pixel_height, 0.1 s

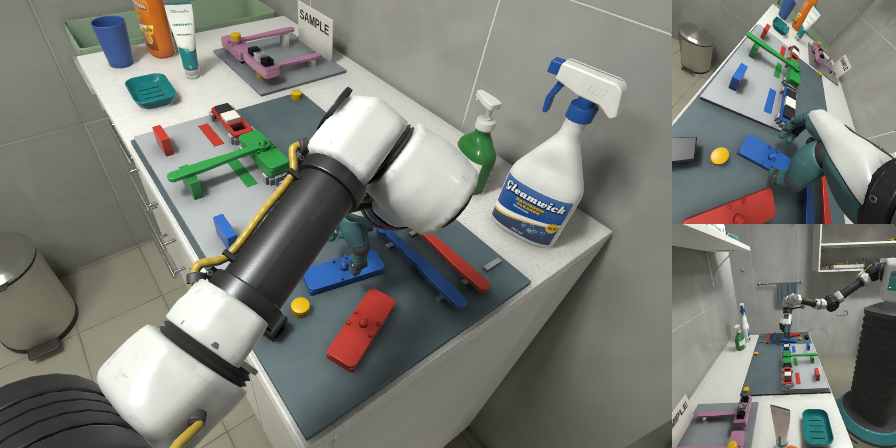R 29 419 366, -1 100 1, -37 -1 93, 48, tips 15 15 124, 23 79 125, 6 79 125, -10 40 66, -21 39 60. Base. Camera 485, 3 71 70, 100 -4 0

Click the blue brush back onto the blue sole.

R345248065500499501499t500500500i500500500m500500500r500500499l500500500 B500500500
